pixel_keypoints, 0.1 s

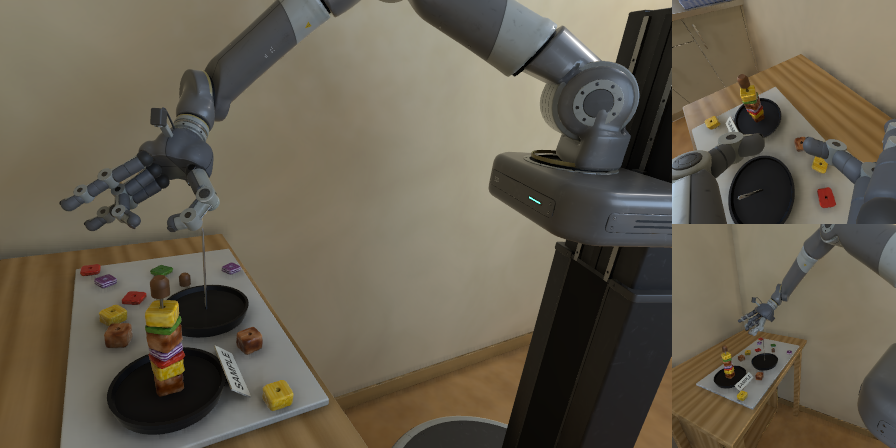R -279 3 640, -13 86 -49, -99 -7 15, 46, tips 0 -36 158, 30 125 157, 0 34 160, -30 125 157. Base. Camera 443, 7 -93 -35

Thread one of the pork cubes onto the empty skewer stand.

R322444476319549484274541477t500499499i500500499m500501500r500500499 B500500500
